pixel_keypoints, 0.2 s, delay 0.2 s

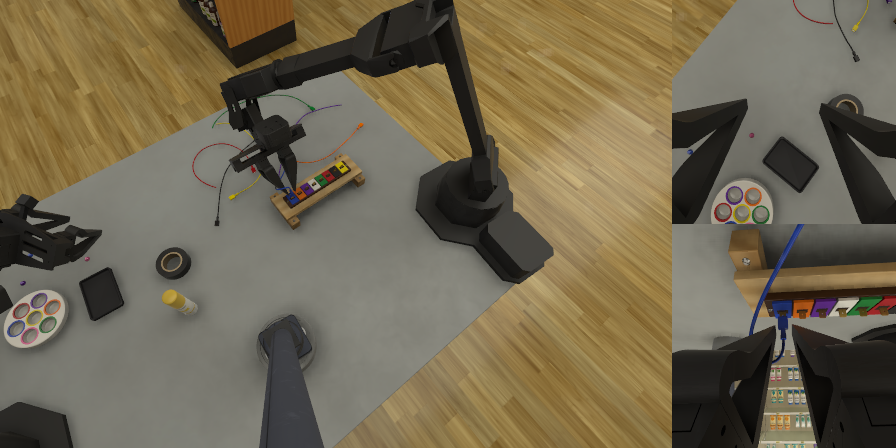R -93 -72 679, 40 82 40, 80 -53 29, 15. L -439 8 576, 19 -11 98, 93 34 -14, 66. Camera 647, 0 -44 -90

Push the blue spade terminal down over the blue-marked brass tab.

R428364463447453491461440490 L162521500
